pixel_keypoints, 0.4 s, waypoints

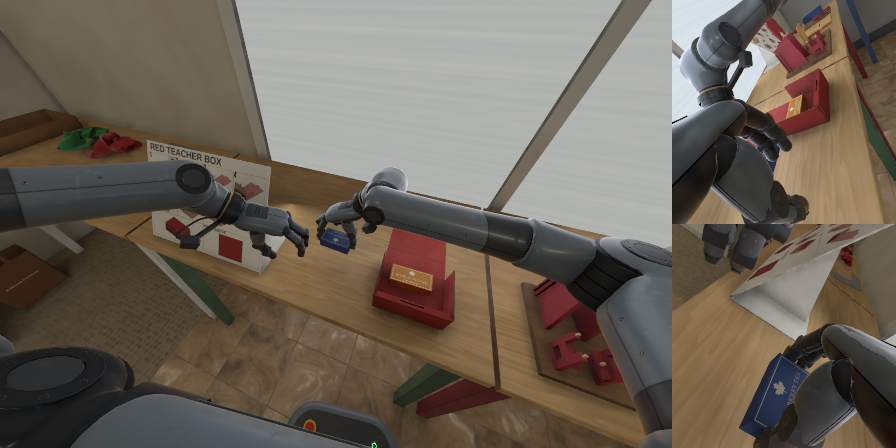R 4 42 624, -2 72 69, -90 -31 31, 78, tips 16 1 124, 28 96 125, 6 96 125, -13 42 57. L -114 62 511, 20 67 71, -98 20 10, 50, tips 17 -14 123, 27 -80 124, 6 -80 124, -13 -40 67. Base. Head 11 46. Camera 565, 0 -70 -72

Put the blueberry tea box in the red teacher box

R558496337565558363531542356t503530499i499486501m500486499r500499500 L427484499434543500466535499t500501500i500501500m500500500r500499499 B500500500
